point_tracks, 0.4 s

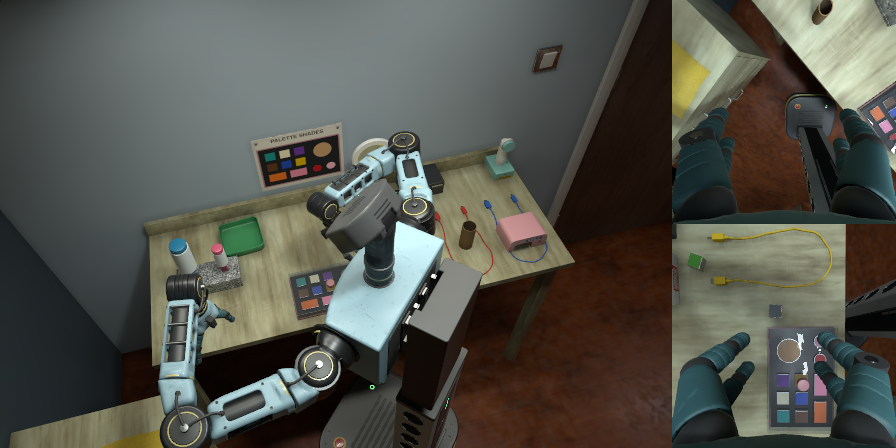R 52 64 1596, 40 50 77, 23 75 -62, 70, tips 19 -43 131, 19 43 131, -19 43 131, -19 -43 131. L -320 282 1331, 6 63 78, 52 -68 52, 112, tips 19 66 131, 19 -66 131, -19 -66 131, -19 66 131. Base. Camera 1440, -5 -63 -78
0: (336.5, 224.3, 1.504)
1: (348.6, 232.8, 1.623)
2: (356.0, 255.8, 1.568)
3: (0.019, -0.043, 0.131)
4: (0.019, 0.043, 0.131)
5: (-0.019, 0.043, 0.131)
6: (-0.019, -0.043, 0.131)
10: (196.0, 310.6, 1.238)
11: (224.8, 314.3, 1.365)
12: (191.3, 355.5, 1.297)
13: (0.019, 0.066, 0.131)
14: (0.019, -0.066, 0.131)
15: (-0.019, -0.066, 0.131)
16: (-0.019, 0.066, 0.131)
base: (0.000, 0.000, 0.000)

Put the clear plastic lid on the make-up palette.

0: (340.7, 218.7, 1.504)
1: (352.9, 227.5, 1.623)
2: (360.5, 250.3, 1.568)
10: (195.9, 310.6, 1.239)
11: (224.6, 314.3, 1.366)
12: (191.1, 355.5, 1.298)
